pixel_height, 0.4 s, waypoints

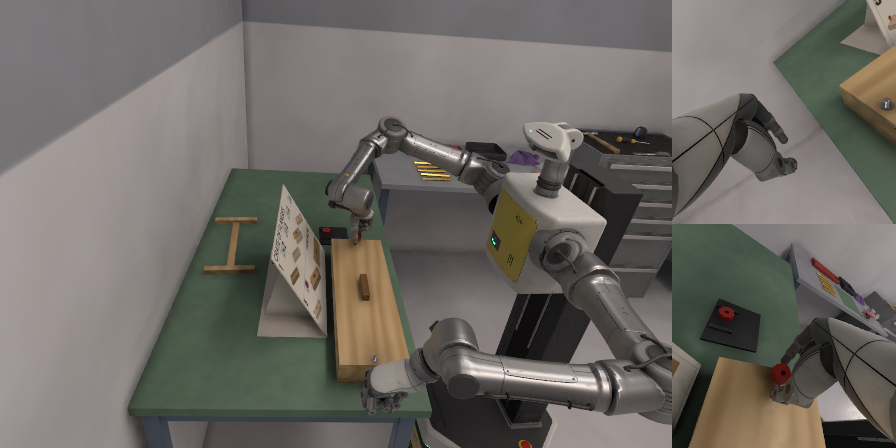R 130 779 1245, 0 100 0, 33 0 94, 22, tips 14 24 135, 17 78 135, 7 47 80, -11 43 71. L 146 763 560, 0 100 0, 100 0 1, 14, tips 15 -29 134, 16 -72 135, 7 -47 80, -11 -43 71. Base. Camera 866, 4 51 86, 100 -7 0

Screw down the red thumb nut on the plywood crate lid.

R357236087500500500489t502509500i500493500m500500500r500501499 L379405103500499500499t500501499i500500500m500500500r500500500 B500500500
